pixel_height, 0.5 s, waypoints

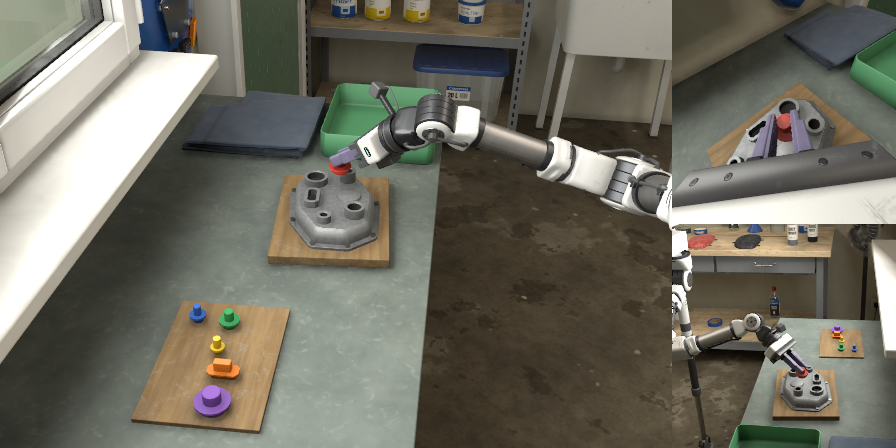R 14 692 1276, -70 57 44, 54 1 84, 19. Base. Camera 821, 0 55 84, 100 -1 0

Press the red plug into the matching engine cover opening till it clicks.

R339155126500500500481 B500500500
